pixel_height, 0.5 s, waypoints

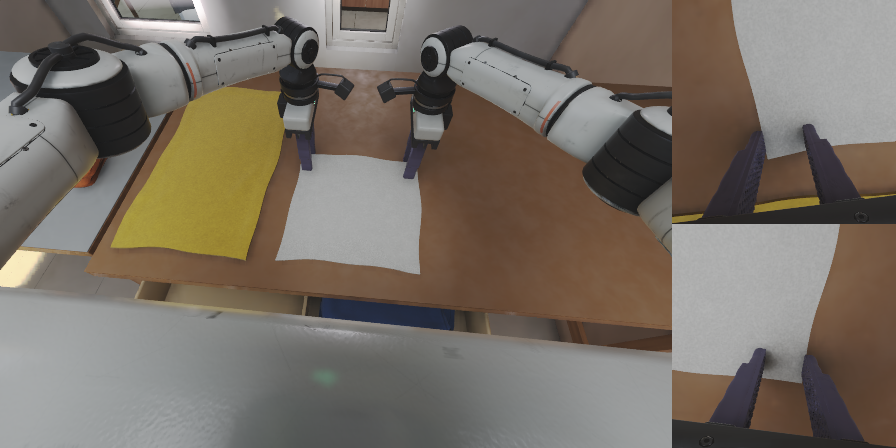R 170 511 451, 0 100 0, 11 0 99, 40. L -65 512 477, 0 100 0, -10 0 -99, 41. Base. Head 6 60. Camera 671, 0 87 50, 100 0 0

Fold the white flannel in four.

R408166156500500500496 L308157156500500500494 B500500500
